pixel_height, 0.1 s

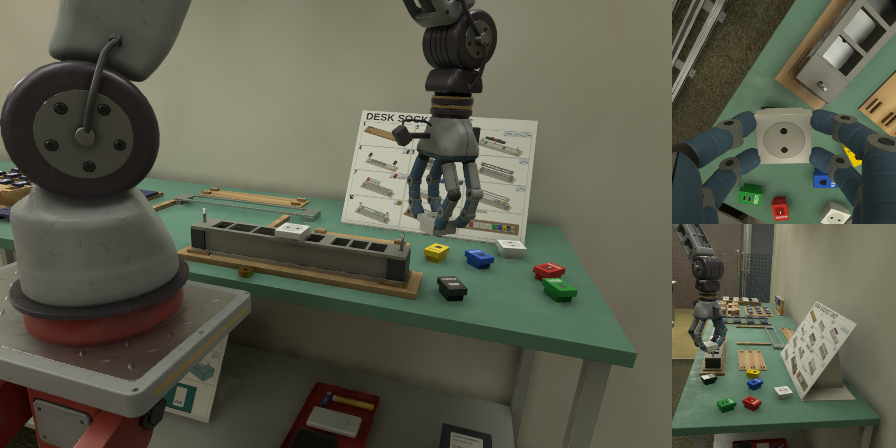R 170 185 658, 1 100 0, -37 0 93, 43, tips 18 -29 146, 18 29 146, -18 29 146, -18 -29 146. Base. Camera 322, 1 30 95, 100 -4 0

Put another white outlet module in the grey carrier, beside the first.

R397209135500520500485t500513497i500481495m500481495r500520494
